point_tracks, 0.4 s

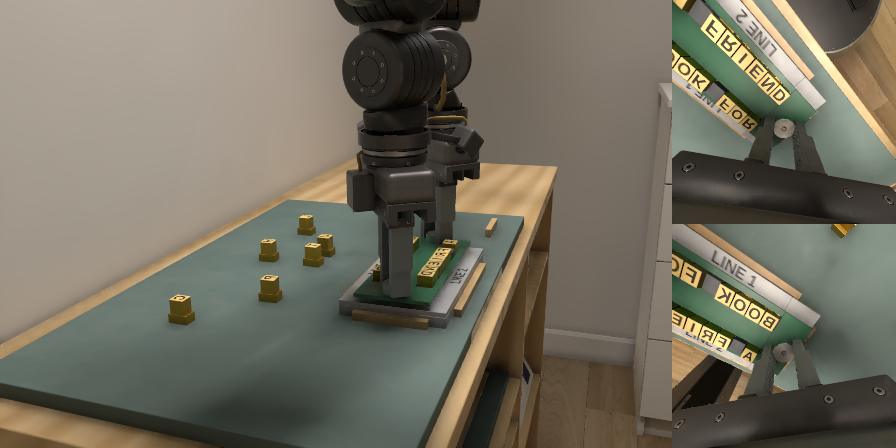R 125 8 857, 3 96 28, -41 -24 88, 23. L 60 55 698, 3 96 28, 21 27 -94, 23. Base. Camera 307, -3 -96 -28
0: (436.7, 133.2, 0.823)
1: (444.8, 233.8, 0.838)
2: (426.3, 225.0, 0.876)
10: (393.4, 161.2, 0.664)
11: (400.5, 285.3, 0.678)
12: (388.2, 270.6, 0.718)
base: (0.000, 0.000, 0.000)

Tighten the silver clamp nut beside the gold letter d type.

0: (436.5, 133.4, 0.823)
1: (432.6, 231.6, 0.848)
2: (437.7, 227.3, 0.865)
10: (393.6, 161.3, 0.665)
11: (388.5, 280.9, 0.691)
12: (399.6, 275.0, 0.706)
